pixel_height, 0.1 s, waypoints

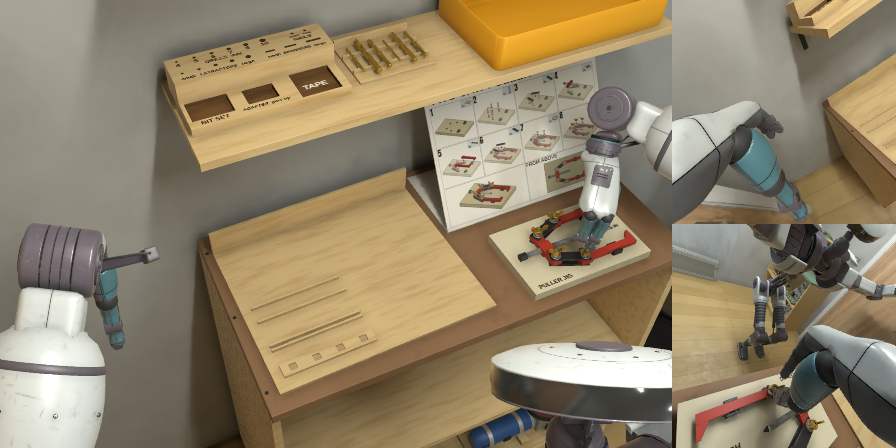R 479 1101 1017, 0 100 -1, -35 -1 -94, 10, tips 21 37 154, 23 79 155, 9 54 93. L -358 878 694, 0 100 0, 40 0 -92, 119, tips 22 14 152, 30 -130 154, 6 -130 154. Base. Camera 1195, -1 72 69, 100 2 0

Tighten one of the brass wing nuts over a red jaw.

R589239085501501500491t501508498i501492498m500500497 L105300317 B500500500
